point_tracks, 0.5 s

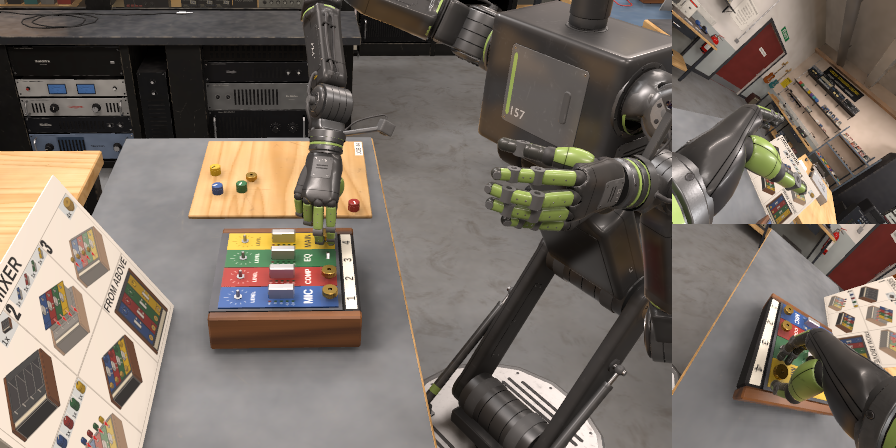R -13 12 1223, 0 83 56, -18 55 -82, 32, tips 15 23 124, 24 70 125, 6 71 125, -10 40 66, -21 40 59. L 188 -70 766, -95 -25 18, 28 -41 87, 96, tips 15 12 123, 21 -106 124, 4 -106 125, -13 -107 122, -28 -104 102. Base. Camera 782, 2 -83 -55
0: (327.1, 171.0, 1.156)
1: (330.4, 221.8, 1.244)
2: (324.9, 238.1, 1.201)
3: (0.015, 0.023, 0.124)
4: (0.024, 0.070, 0.125)
5: (0.006, 0.071, 0.125)
6: (-0.010, 0.040, 0.066)
7: (-0.021, 0.040, 0.059)
10: (613.9, 186.5, 0.744)
11: (506.8, 144.2, 0.817)
12: (500.1, 179.0, 0.716)
13: (0.015, 0.012, 0.123)
14: (0.021, -0.106, 0.124)
15: (0.004, -0.106, 0.125)
16: (-0.013, -0.107, 0.122)
17: (-0.028, -0.104, 0.102)
base: (0.000, 0.000, 0.000)

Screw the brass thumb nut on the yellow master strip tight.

0: (326.3, 171.3, 1.154)
1: (323.7, 222.1, 1.242)
2: (330.1, 238.3, 1.200)
6: (-0.010, 0.040, 0.065)
10: (614.2, 186.6, 0.744)
11: (507.1, 144.1, 0.817)
12: (500.6, 178.9, 0.716)
